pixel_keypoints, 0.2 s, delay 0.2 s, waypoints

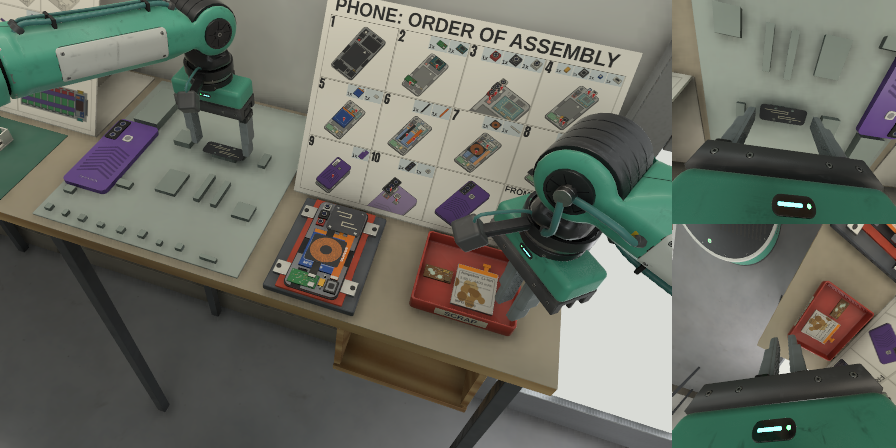R 200 88 571, -4 64 77, -37 -72 58, 13. L -189 -137 833, -4 64 77, -95 -27 17, 82. Camera 594, 5 -64 -77

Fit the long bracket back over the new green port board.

R713515500 L377286504360367504415389504
